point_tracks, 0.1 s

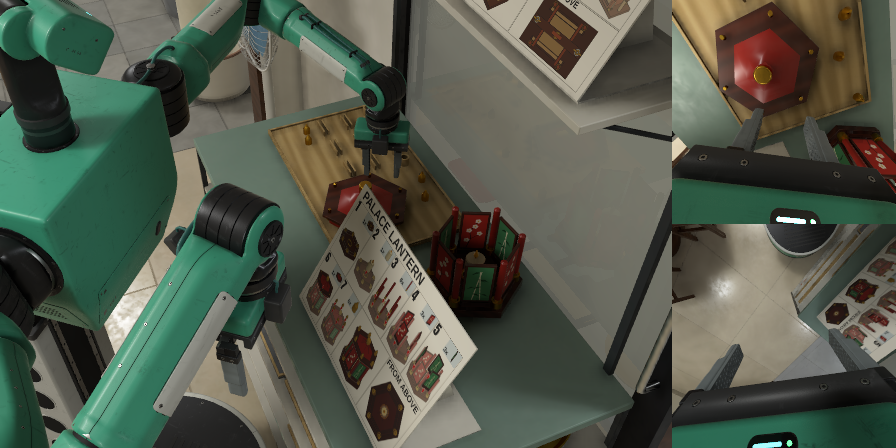R -96 149 932, 2 72 70, 31 -67 68, 110. L 99 -117 1644, 3 72 70, 98 10 -14, 53. Base. Camera 2064, -2 -72 -70
0: (246.8, 280.2, 0.848)
1: (235.4, 388.5, 0.888)
2: (275.6, 305.7, 0.976)
10: (381.4, 124.1, 1.560)
11: (397.6, 170.4, 1.639)
12: (364.2, 167.5, 1.649)
base: (0.000, 0.000, 0.000)

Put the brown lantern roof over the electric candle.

0: (246.7, 280.3, 0.848)
1: (235.4, 388.7, 0.888)
2: (275.6, 305.8, 0.976)
10: (368.4, 122.9, 1.596)
11: (384.8, 167.3, 1.676)
12: (352.0, 166.3, 1.682)
